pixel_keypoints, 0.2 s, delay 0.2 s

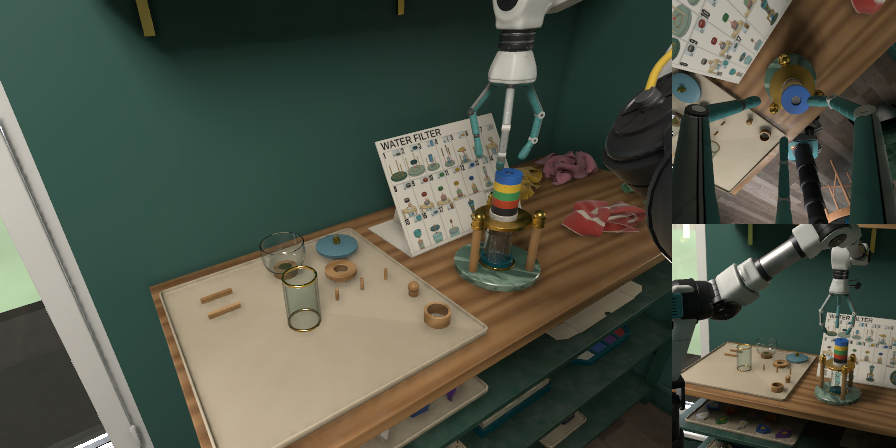R 335 -137 847, 5 88 47, 65 33 -69, 80, tips 0 -47 199, 40 24 199, -40 23 199. Base. Camera 575, -6 -88 -47

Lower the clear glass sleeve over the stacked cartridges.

R621321462594404468641423460t500500500i500500500m500500500 B500500500
